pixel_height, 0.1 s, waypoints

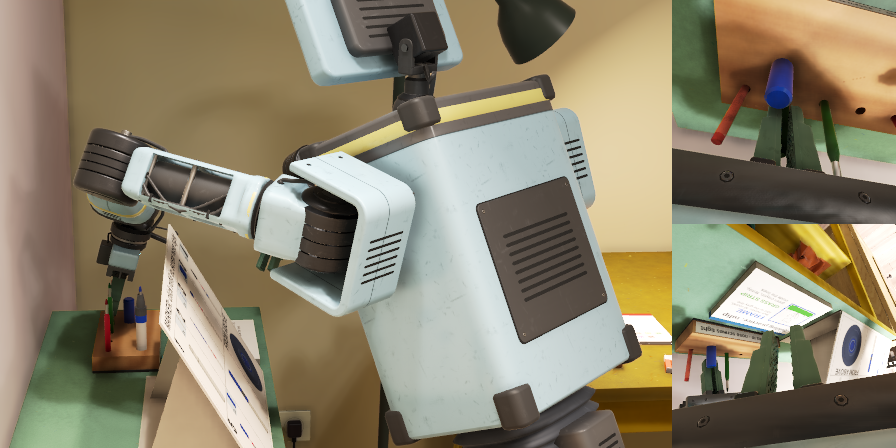R -108 643 1884, -30 77 -57, 88 0 -47, 13. L -378 698 1795, -25 97 -2, 11 0 -99, 7. Base. Camera 762, 1 29 96, 100 -3 0

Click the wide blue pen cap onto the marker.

L111305064500500501517 B500500500
